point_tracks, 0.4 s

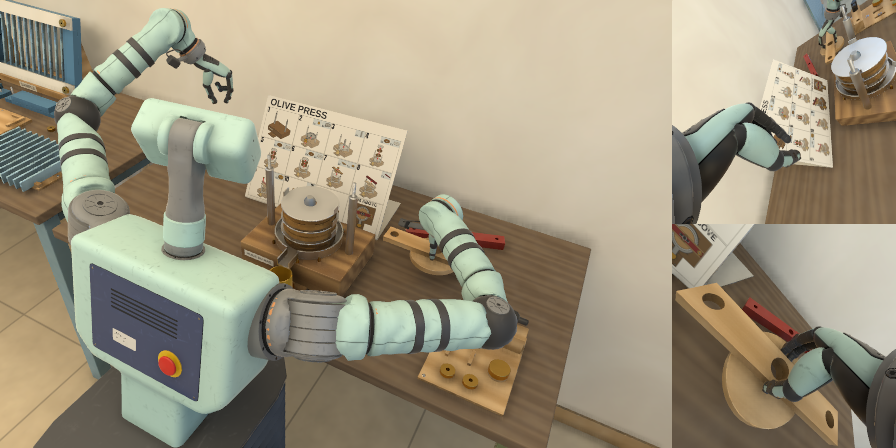R 246 64 1319, -5 78 62, 45 -54 71, 40, tips 14 15 104, 19 67 105, 4 67 105. L -287 -309 1334, -5 79 62, -97 10 -21, 6, tips 13 -26 104, 13 -53 105, 6 -36 62. Base. Camera 1720, 5 -78 -62
0: (443.6, 210.2, 1.245)
1: (431.2, 256.2, 1.298)
2: (439.0, 242.3, 1.340)
3: (0.014, 0.015, 0.104)
4: (0.019, 0.067, 0.105)
5: (0.004, 0.067, 0.105)
10: (215.3, 50.7, 1.260)
11: (213.9, 98.5, 1.331)
12: (224.7, 98.0, 1.337)
13: (0.013, -0.026, 0.104)
14: (0.013, -0.053, 0.105)
15: (0.006, -0.036, 0.062)
base: (0.000, 0.000, 0.000)

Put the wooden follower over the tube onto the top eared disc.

0: (430.1, 172.9, 1.201)
1: (419.0, 220.5, 1.259)
2: (425.2, 210.5, 1.291)
3: (0.016, 0.052, 0.089)
4: (0.018, 0.047, 0.100)
5: (0.004, 0.048, 0.099)
10: (215.1, 50.8, 1.260)
11: (213.6, 98.6, 1.331)
12: (224.7, 98.1, 1.337)
